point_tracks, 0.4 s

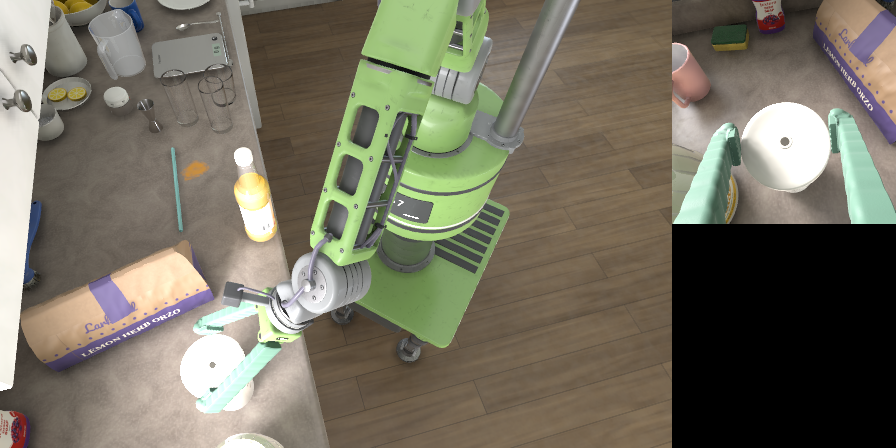R -209 230 770, -64 51 58, -19 -83 52, 104. Camera 968, 0 -53 -85
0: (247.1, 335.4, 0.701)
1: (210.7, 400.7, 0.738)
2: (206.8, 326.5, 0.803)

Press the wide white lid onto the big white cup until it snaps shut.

0: (247.0, 339.0, 0.716)
1: (211.2, 400.0, 0.755)
2: (207.8, 332.6, 0.815)
